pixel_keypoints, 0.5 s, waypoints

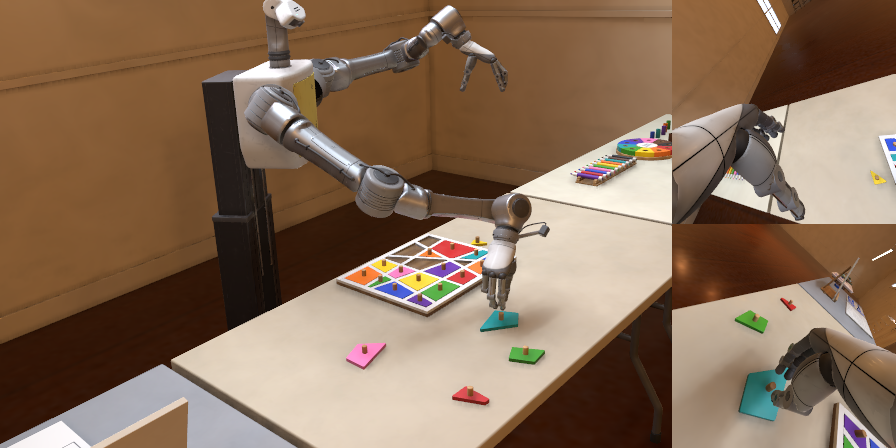R 415 192 1765, 7 93 36, -54 34 -77, 24, tips 15 30 134, 26 70 135, 7 71 135, -11 44 71. L 459 -428 2213, 7 93 35, -97 -2 25, 104, tips 9 10 133, 25 -112 135, 7 -113 135, -11 -113 131. Base. Camera 892, -7 -93 -35

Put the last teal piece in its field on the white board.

R664550499668610500659622497t500499500i500499500m500500500r500500500 L644237500624296500664295500 B500500500
